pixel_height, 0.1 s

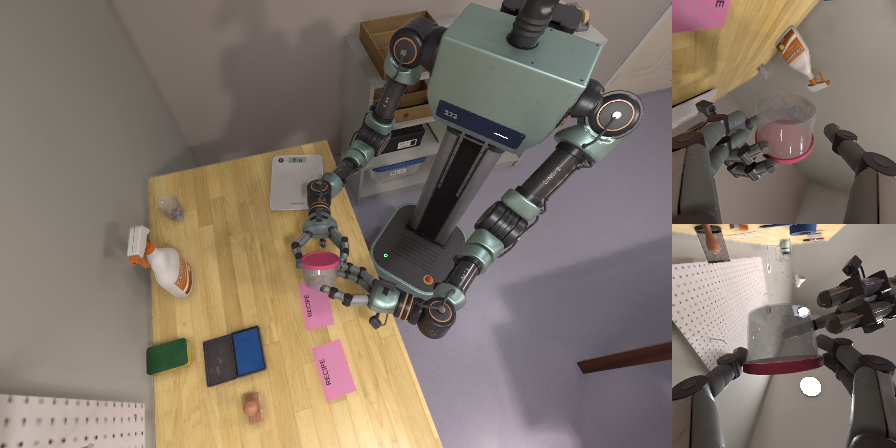R -30 727 312, 5 -26 -96, 100 -3 6, 77, tips 0 -48 145, 12 42 147, -12 50 147. L 5 738 272, -92 4 39, -32 -65 -69, 86, tips 0 54 146, 12 -50 146, -12 -50 146. Camera 907, 1 87 49, 100 -1 0

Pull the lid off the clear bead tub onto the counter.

R320260180500500500485t500511500i500491499m500491500 L326275168500500500493t500497500i500506500m500506500
